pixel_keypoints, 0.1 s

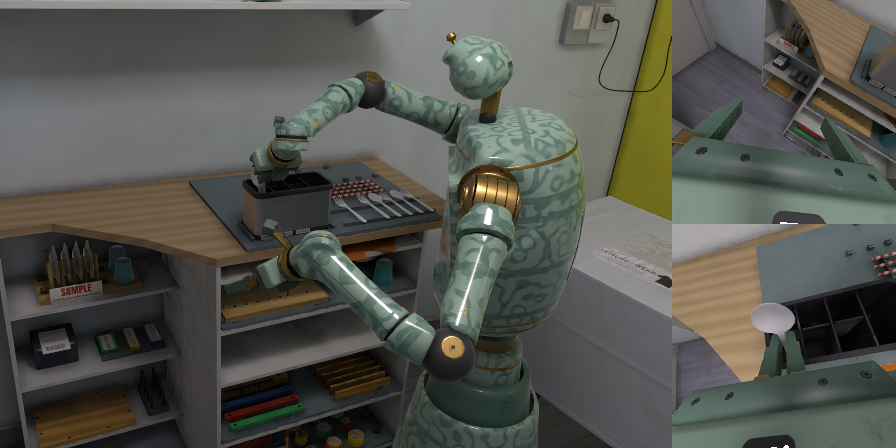R -178 -114 1675, -38 38 84, 88 -14 46, 8. L -171 110 1380, -68 26 69, 62 -30 73, 110. Base. Camera 782, 7 -91 -42

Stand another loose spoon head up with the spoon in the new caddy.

R442408508424444508431442506 L453560500 B500500500
